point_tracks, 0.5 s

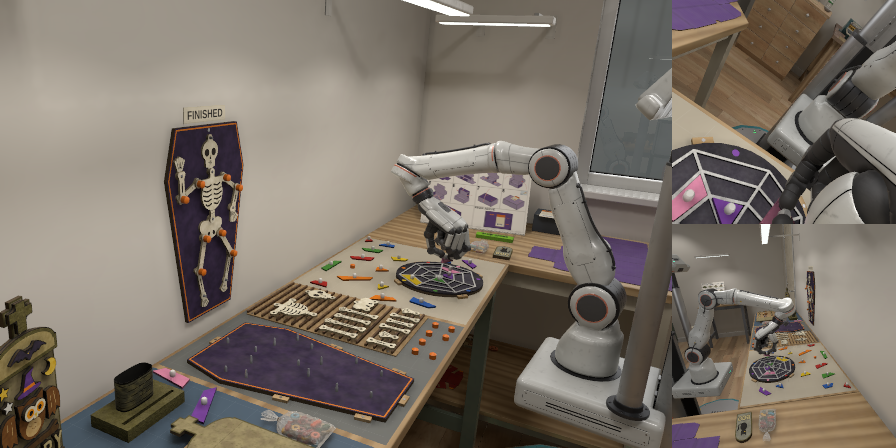R 327 107 1699, -5 96 28, 88 18 -45, 0, tips 24 52 154, 26 80 156, 9 63 90, -14 61 80, -31 59 73. Base. Camera 641, 5 -96 -28
0: (448.6, 220.4, 1.665)
1: (441.1, 258.2, 1.703)
2: (447.6, 259.6, 1.694)
3: (0.024, 0.052, 0.154)
4: (0.026, 0.080, 0.156)
5: (0.009, 0.063, 0.090)
6: (-0.014, 0.061, 0.080)
7: (-0.031, 0.059, 0.073)
base: (0.000, 0.000, 0.000)

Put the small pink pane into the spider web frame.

0: (449.0, 220.3, 1.665)
1: (441.5, 258.0, 1.704)
2: (447.9, 259.4, 1.695)
3: (0.026, 0.056, 0.153)
4: (0.027, 0.077, 0.155)
5: (0.009, 0.063, 0.089)
6: (-0.014, 0.061, 0.079)
7: (-0.031, 0.058, 0.073)
base: (0.027, -0.066, 0.000)
